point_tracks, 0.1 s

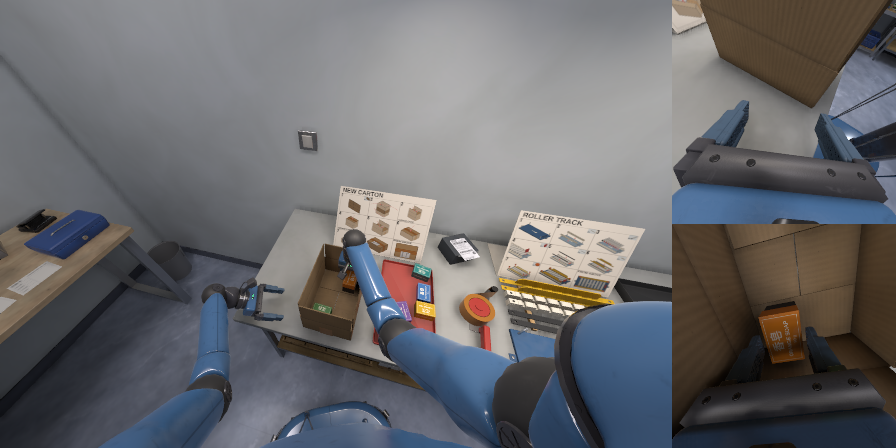R 61 209 906, 0 69 72, -96 -21 20, 59. L -209 297 835, 84 29 46, 13 71 -69, 94. Base. Camera 881, 0 -70 -72
0: (351.6, 257.4, 0.820)
1: (359.6, 277.1, 0.899)
2: (340.6, 272.2, 0.914)
10: (246.0, 298.5, 0.779)
11: (278.3, 318.1, 0.796)
12: (279.5, 288.8, 0.874)
base: (0.000, 0.000, 0.000)

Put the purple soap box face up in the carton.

0: (350.9, 249.0, 0.781)
1: (359.3, 270.3, 0.860)
2: (339.5, 265.3, 0.875)
10: (245.9, 298.6, 0.779)
11: (278.3, 318.2, 0.795)
12: (279.4, 288.9, 0.873)
